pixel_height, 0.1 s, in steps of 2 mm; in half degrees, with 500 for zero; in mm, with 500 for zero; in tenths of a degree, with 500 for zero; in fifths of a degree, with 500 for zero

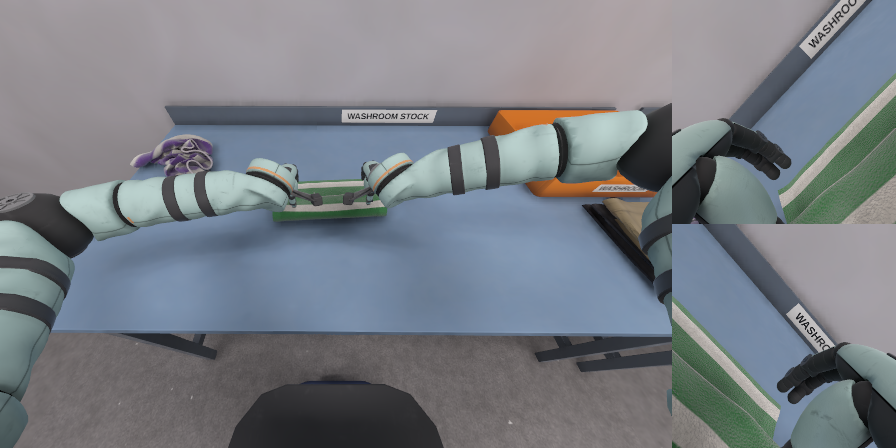R 79 401 415, -1 97 24, -6 -24 97, 58, tips 13 4 105, 18 75 105, 3 75 106. L -105 400 404, -1 97 24, 6 24 -97, 58, tips 13 -4 104, 18 -74 106, 3 -75 105. Base. Head 0 40. Camera 1278, 0 80 60, 100 0 0

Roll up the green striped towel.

R366189439504500501500t500500500i500500500 L293192439504500501501t500500500i500500500m500500500 E500500
